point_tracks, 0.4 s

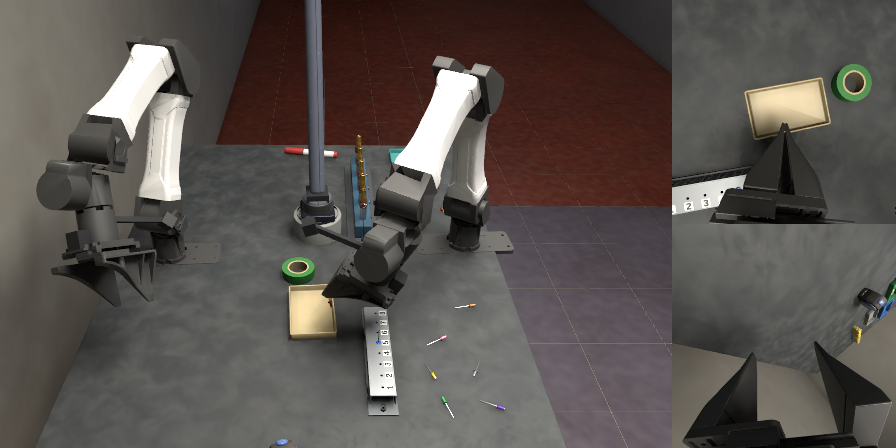R -324 116 1030, 18 98 -3, 84 -17 -51, 75. L -14 115 1101, -44 67 60, 30 -53 80, 1. Camera 778, 1 -83 -56
0: (119.0, 221.8, 1.034)
1: (112.1, 299.0, 1.054)
2: (152.5, 292.2, 1.005)
10: (359.2, 245.3, 1.029)
11: (328.5, 286.9, 1.110)
12: (324.8, 294.3, 1.093)

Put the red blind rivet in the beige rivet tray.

10: (348.9, 245.8, 1.039)
11: (321.9, 287.2, 1.121)
12: (317.9, 294.3, 1.106)
